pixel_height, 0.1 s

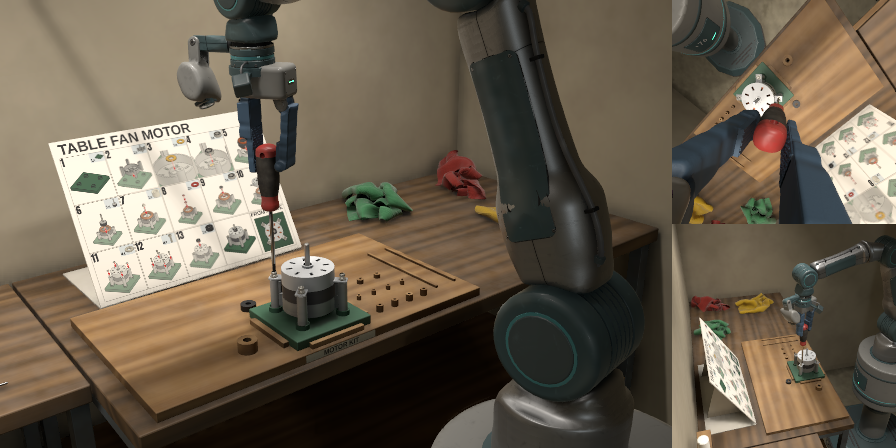R -121 305 1091, 1 100 2, -91 0 41, 31. Base. Camera 579, -1 35 94, 100 2 0

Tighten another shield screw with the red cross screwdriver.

R263164269501563502491 B500500500
